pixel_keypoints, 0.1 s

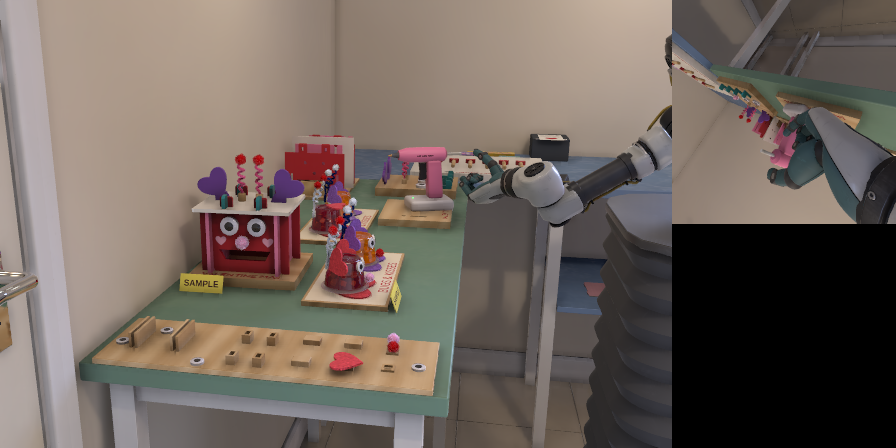R 306 -128 1634, -44 -64 63, -31 76 57, 38, tips 15 10 124, 15 83 125, 6 44 74, -10 40 66, -22 40 59. Base. Camera 434, 0 -96 -27

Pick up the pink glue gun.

R667460514631398499624430507t500500500i500500500m500500500r500500500l500500500 B500500500
